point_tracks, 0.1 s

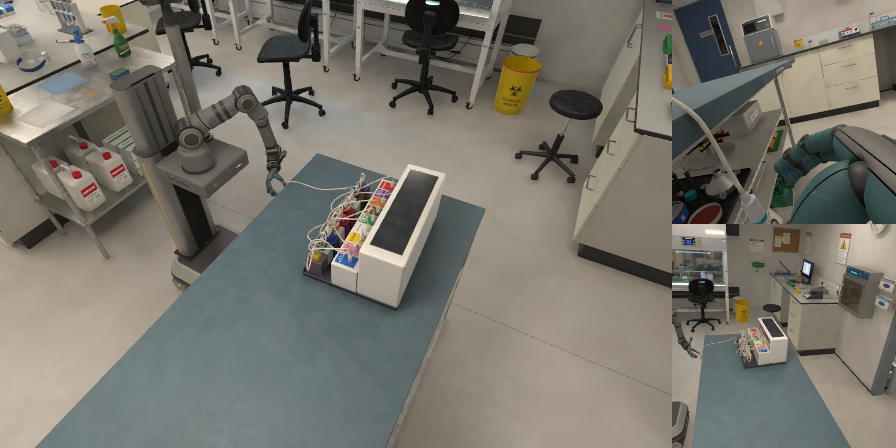R -246 -148 1808, 61 78 -11, -69 47 -55, 50, tips 13 8 104, 20 70 105, 6 70 105. Base. Camera 1977, -1 -69 -72
0: (263.9, 169.1, 1.821)
1: (285.8, 186.5, 1.827)
2: (273.8, 193.1, 1.789)
3: (0.013, 0.008, 0.104)
4: (0.020, 0.070, 0.105)
5: (0.006, 0.070, 0.105)
base: (0.000, 0.000, 0.000)

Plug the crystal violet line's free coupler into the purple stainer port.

0: (266.9, 173.0, 1.815)
1: (288.8, 190.6, 1.824)
2: (276.8, 197.3, 1.785)
4: (0.020, 0.071, 0.105)
5: (0.005, 0.071, 0.105)
